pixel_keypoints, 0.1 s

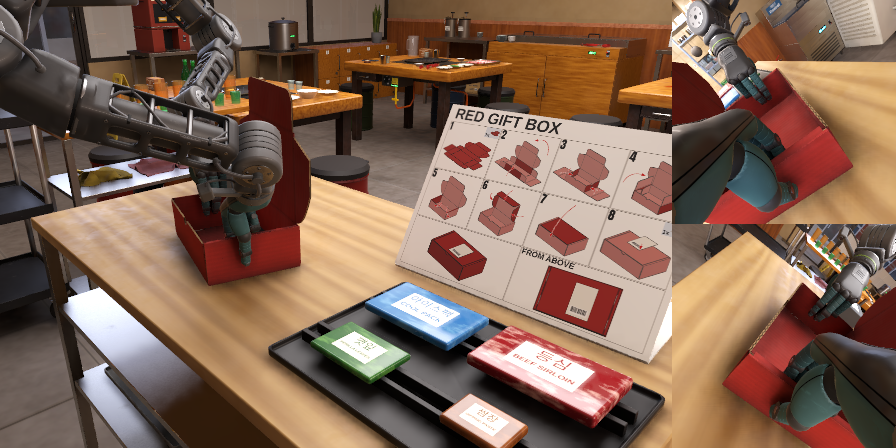R -154 52 958, 9 92 39, -46 -31 83, 7, tips 17 37 124, 22 58 123, 6 59 123, -10 44 54. L -258 -31 1160, 8 95 30, -44 -24 87, 5, tips 15 -34 124, 23 -54 123, 6 -54 122, -11 -44 55. Base. Camera 1262, -1 -93 -37

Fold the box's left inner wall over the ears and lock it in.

R396453505408556508404549502t500518494i501500500m500500500r500499502 L366402500372484506375488511t501483495i500502499m500501499r500501501 B500500500
